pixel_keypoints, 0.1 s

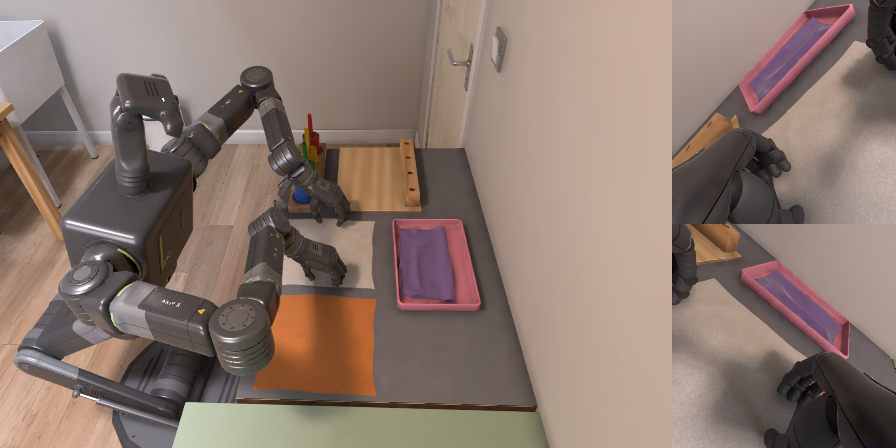R -32 127 1168, 5 71 71, 100 -7 1, 40, tips 15 20 124, 21 75 125, 4 74 125, -13 75 122, -28 77 109. L -18 -10 1318, 6 71 71, -98 -9 17, 40, tips 15 -19 124, 21 -74 126, 4 -75 125, -12 -75 121, -28 -77 109. Base. Camera 891, -4 -74 -67

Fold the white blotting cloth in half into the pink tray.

R483527502473577502500574502t500500500i500500500m500501500r500501500l500500500 L490446502481493503505496502t500500500i500500500m500500500r500500500l500499500 B500500500
